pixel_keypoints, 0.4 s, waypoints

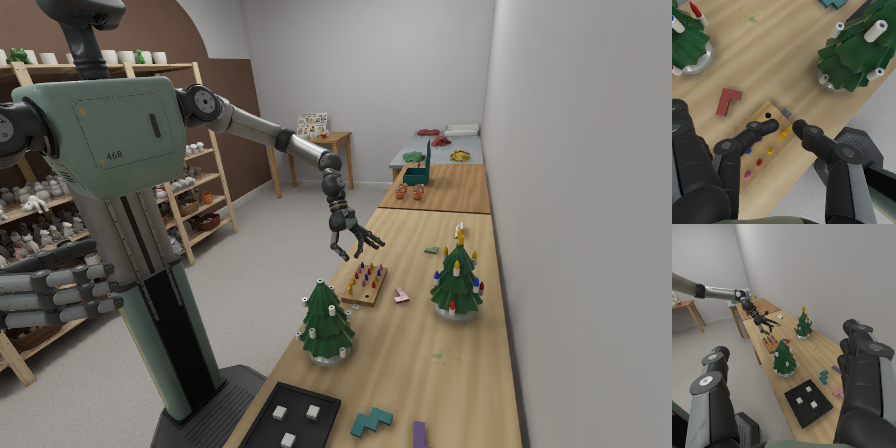R -320 54 414, 73 -25 64, 69 28 -67, 126, tips 0 -75 145, 23 74 147, 0 74 147, -23 74 147. L 50 98 997, 25 96 -14, -94 21 -28, 15, tips 0 19 144, 23 -102 130, 0 -14 144, -23 -98 133. Base. Camera 688, -9 -90 -42

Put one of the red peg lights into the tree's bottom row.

R130615501248532501267594501 L520506630526555635536549641t500501501i500499499m500496502r500496496 B500500500
